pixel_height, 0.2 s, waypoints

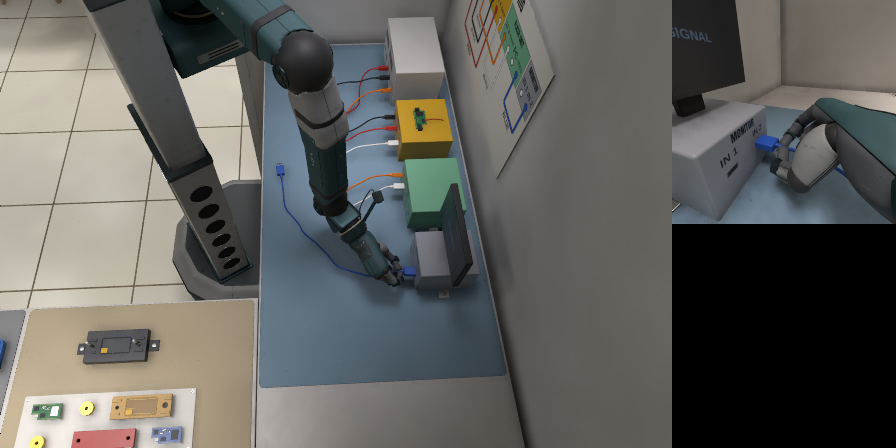R 165 1044 421, 71 69 -12, 5 -22 -97, 0, tips 18 38 104, 19 52 108, 6 44 63. Base. Camera 1076, 1 88 47, 100 -1 0

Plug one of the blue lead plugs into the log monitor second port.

R404273036499499500500t502514492i504484488m500500500 B500500500
